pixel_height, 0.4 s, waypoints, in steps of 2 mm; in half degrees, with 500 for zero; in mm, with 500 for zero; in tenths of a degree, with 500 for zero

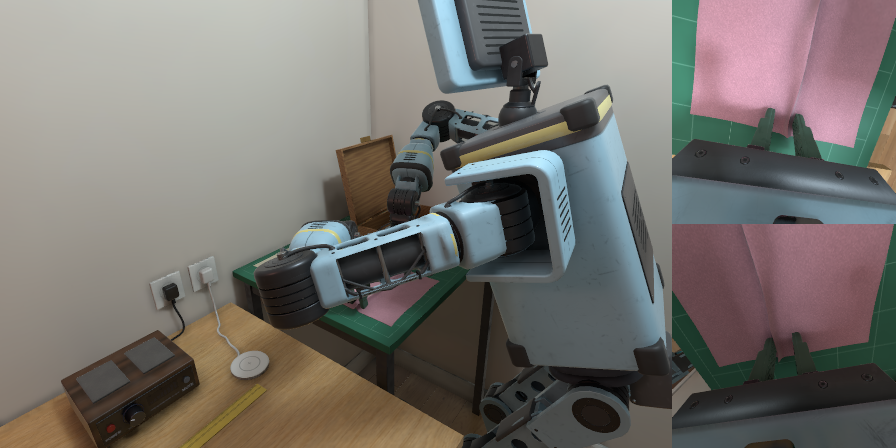R 161 548 980, -1 100 -1, -75 0 66, 24. L 24 546 827, 17 96 20, 75 0 -66, 26. Base. Camera 1411, -2 37 93, 100 6 0

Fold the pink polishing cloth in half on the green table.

R401269430500500500484 L357301431500500500483 B500500500
